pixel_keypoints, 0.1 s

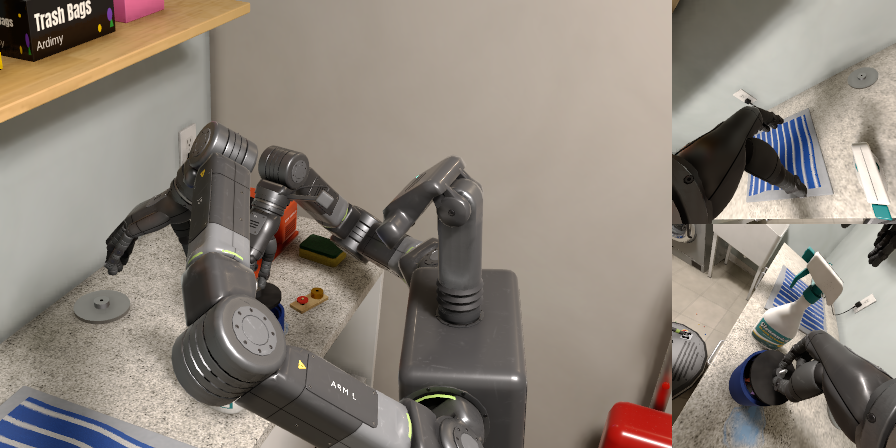R -145 114 1450, -5 88 48, -52 38 -76, 5, tips 16 32 124, 16 60 125, 7 45 63, -10 43 55, -22 42 51. L -260 60 1182, -5 88 48, 99 12 -11, 96, tips 15 12 123, 21 -106 124, 4 -106 125, -13 -107 122, -28 -104 102. Base. Camera 1831, 5 -88 -48

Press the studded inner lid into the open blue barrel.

R419506500422589499416596502t502514496i502487496m500500500r500499500l501499501 L319450500 B500500500
